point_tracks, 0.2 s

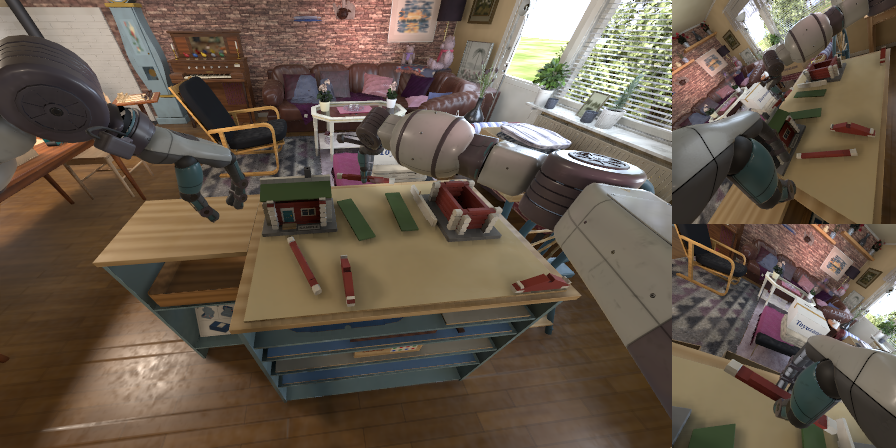R 110 -185 882, 0 74 68, 18 -67 72, 15, tips 21 39 153, 30 74 155, 6 75 155. L -224 -36 462, 0 74 67, -57 55 -61, 31, tips 21 -32 153, 30 -83 155, 6 -83 155. Base. Head -6 42. Camera 1415, 0 -74 -67
0: (366.5, 144.4, 0.801)
1: (363.2, 177.1, 0.870)
2: (364.1, 172.4, 0.895)
3: (0.021, 0.039, 0.153)
4: (0.030, 0.074, 0.155)
5: (0.006, 0.075, 0.155)
10: (199.2, 147.5, 0.381)
11: (211.7, 211.7, 0.446)
12: (233.5, 198.9, 0.477)
13: (0.021, -0.032, 0.153)
14: (0.030, -0.083, 0.155)
15: (0.006, -0.083, 0.155)
base: (0.000, 0.000, 0.000)
head: (-0.106, 0.735)

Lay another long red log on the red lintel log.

0: (382.9, 141.2, 0.777)
1: (377.9, 174.2, 0.850)
2: (379.1, 171.5, 0.864)
3: (0.023, 0.057, 0.148)
4: (0.030, 0.062, 0.151)
5: (0.006, 0.069, 0.152)
10: (199.3, 147.5, 0.381)
11: (211.6, 211.8, 0.446)
12: (233.5, 198.9, 0.477)
